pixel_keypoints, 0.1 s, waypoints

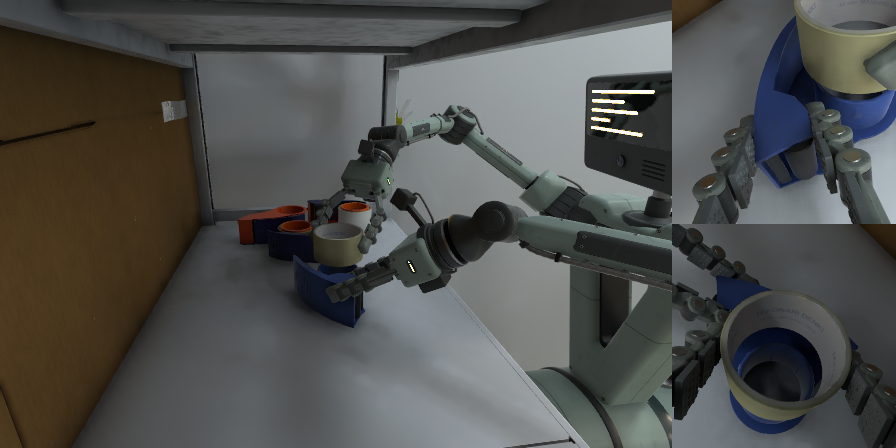R 6 26 652, -40 81 -43, -86 -16 49, 85. L 18 94 582, -72 39 58, 50 -29 81, 37. Camera 1313, 0 -94 -33

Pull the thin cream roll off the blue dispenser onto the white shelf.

R554441522556527529508512520 L575550501517580492503599508
